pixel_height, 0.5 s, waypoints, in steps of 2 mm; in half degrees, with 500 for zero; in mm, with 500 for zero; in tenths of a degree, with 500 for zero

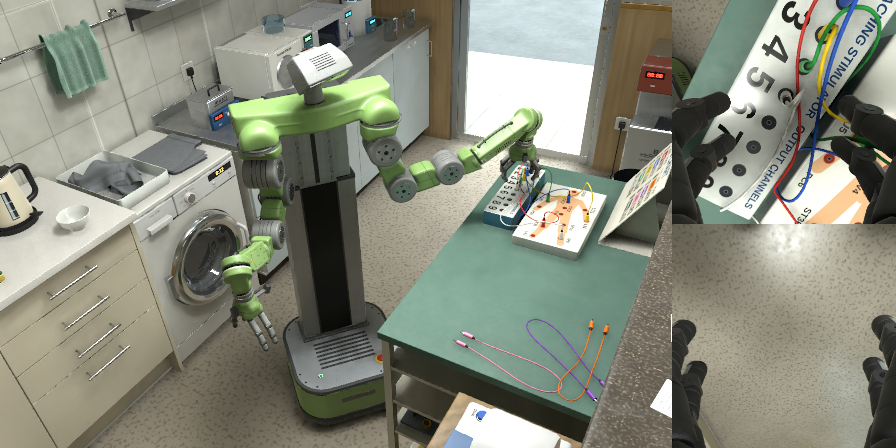R -366 1293 1303, 3 100 3, 71 0 -71, 126, tips 18 -74 147, 18 74 147, -18 74 147, -18 -74 147. L 564 1179 1900, 1 98 21, 100 0 -5, 80, tips 18 48 146, 18 -48 146, -18 -48 146, -18 48 146. Base. Camera 2111, -5 57 82, 100 9 0

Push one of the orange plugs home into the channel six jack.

R253331409t500500500i500500500m500500500r500500500 L520170477503527507500t500501500i500500500m500500500r500500500 B500500500
